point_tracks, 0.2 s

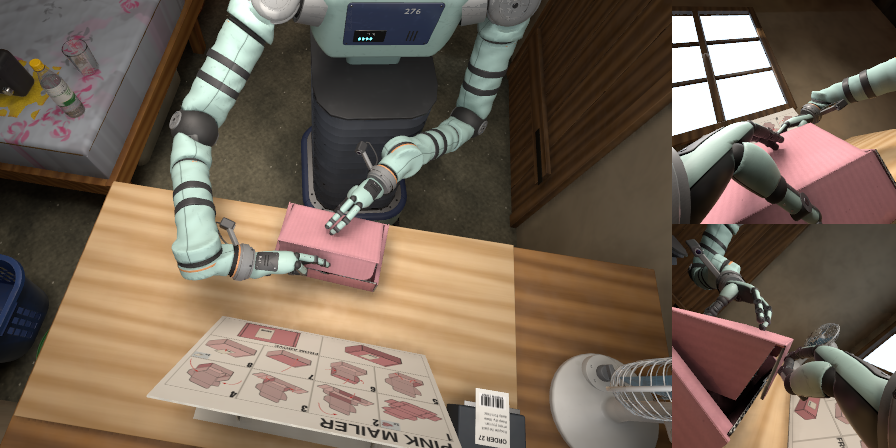R -66 93 780, 42 38 82, 90 -12 -41, 0, tips 27 66 80, 22 93 101, 4 34 54. L -3 -12 827, -72 62 32, 13 -34 93, 81, tips 13 11 103, 18 -89 104, 3 -89 106. Base. Camera 1600, 5 -39 -92
0: (266.4, 251.2, 0.681)
1: (296.7, 271.0, 0.784)
2: (305.6, 270.3, 0.775)
3: (0.027, 0.066, 0.080)
4: (0.022, 0.093, 0.101)
5: (0.004, 0.034, 0.054)
10: (376.8, 179.7, 0.788)
11: (336.5, 209.9, 0.873)
12: (330.1, 225.9, 0.780)
13: (0.013, 0.011, 0.103)
14: (0.018, -0.089, 0.104)
15: (0.003, -0.089, 0.106)
base: (0.000, 0.000, 0.000)

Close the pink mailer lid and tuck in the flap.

0: (268.4, 248.0, 0.688)
1: (298.1, 268.0, 0.791)
2: (306.9, 267.1, 0.783)
3: (0.027, 0.065, 0.079)
4: (0.025, 0.092, 0.102)
5: (0.004, 0.033, 0.054)
10: (376.8, 179.8, 0.788)
11: (336.4, 209.9, 0.873)
12: (330.1, 226.0, 0.780)
14: (0.019, -0.090, 0.104)
15: (0.003, -0.089, 0.105)
